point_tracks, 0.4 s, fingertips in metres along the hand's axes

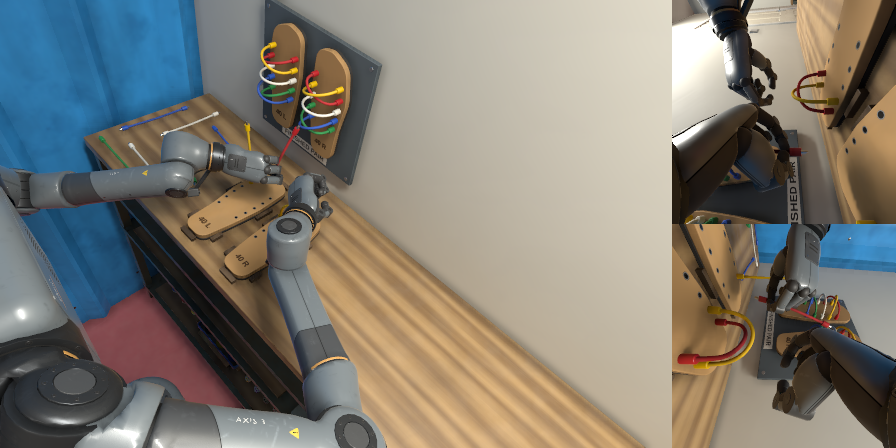R -26 -58 899, 58 -3 82, -41 -87 26, 8, tips 17 29 108, 25 64 109, 6 44 75, -13 40 67. L -142 -123 971, 52 -9 85, -83 -28 48, 0, tips 18 -37 108, 24 -51 109, 6 -45 62, -14 -44 56. Base. Camera 779, 15 -64 -75
0: (286.4, 195.3, 0.801)
1: (325.7, 202.0, 0.895)
2: (320.5, 191.1, 0.903)
3 thumb: (0.017, 0.029, 0.108)
4 index: (0.025, 0.064, 0.109)
5 middle: (0.006, 0.044, 0.075)
6 ring: (-0.013, 0.040, 0.067)
10: (239.3, 170.3, 0.869)
11: (272.4, 170.4, 0.975)
12: (278.7, 172.3, 0.966)
13 thumb: (0.018, -0.037, 0.108)
14 index: (0.024, -0.051, 0.109)
15 middle: (0.006, -0.045, 0.062)
16 ring: (-0.014, -0.044, 0.056)
base: (0.000, 0.000, 0.000)

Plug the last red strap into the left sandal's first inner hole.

0: (286.4, 195.3, 0.801)
1: (325.7, 202.1, 0.895)
2: (320.5, 191.0, 0.903)
3 thumb: (0.017, 0.028, 0.107)
4 index: (0.025, 0.065, 0.108)
6 ring: (-0.013, 0.041, 0.067)
13 thumb: (0.020, -0.052, 0.100)
14 index: (0.023, -0.037, 0.100)
15 middle: (0.006, -0.045, 0.063)
